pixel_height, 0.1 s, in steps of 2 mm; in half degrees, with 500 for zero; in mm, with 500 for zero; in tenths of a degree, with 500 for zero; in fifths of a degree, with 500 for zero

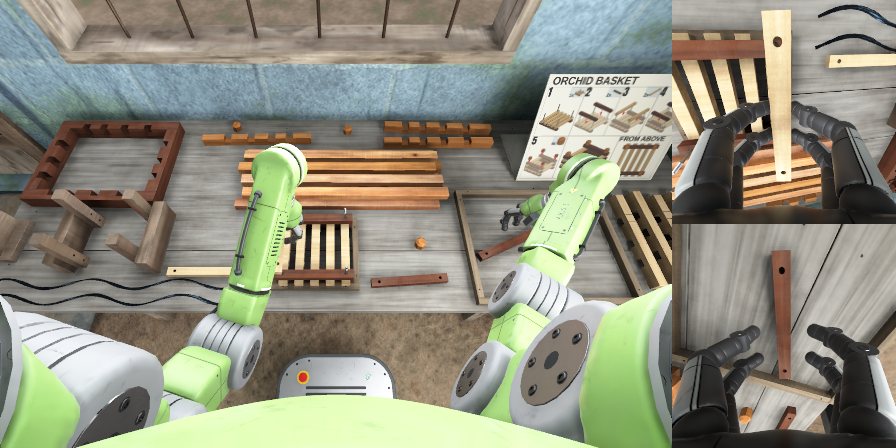R 479 742 359, 0 100 0, 40 0 -92, 52, tips 18 -34 146, 18 34 147, -18 34 147, -18 -34 146. L -138 681 338, -17 99 1, -98 -17 4, 15, tips 18 12 146, 18 -19 146, -18 -17 146, -18 14 146. Base. Head 0 62. Camera 1608, 0 88 47, 100 0 0

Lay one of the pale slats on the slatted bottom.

R519234433500500500499t500500500i500500500m500500500r500499500 L279232461500500500485t500473484i501537480m501538478r501467482 B500500500 E500500
